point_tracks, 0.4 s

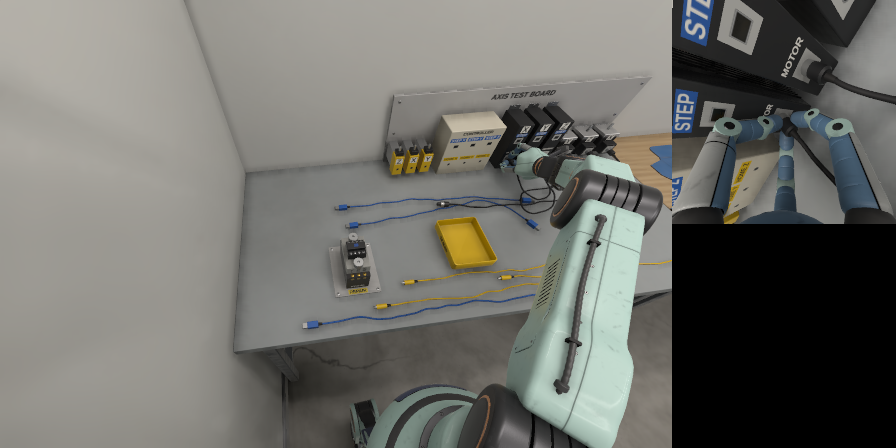R 590 -217 950, -2 -34 94, 0 94 34, 12, tips 0 -10 142, 14 10 145, -10 10 145. Base. Head -8 54. Camera 1542, 0 -59 -81
0: (534.0, 163.9, 0.838)
1: (510.6, 153.9, 0.945)
2: (508.6, 163.4, 0.956)
3: (0.000, -0.010, 0.142)
4: (0.014, 0.010, 0.145)
5: (-0.010, 0.010, 0.145)
base: (0.000, 0.000, 0.000)
head: (-0.140, 0.940)

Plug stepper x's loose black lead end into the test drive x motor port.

0: (531.6, 161.8, 0.845)
1: (509.3, 149.4, 0.949)
2: (506.2, 164.0, 0.966)
3: (0.000, 0.012, 0.126)
4: (-0.024, -0.014, 0.111)
5: (0.025, -0.014, 0.110)
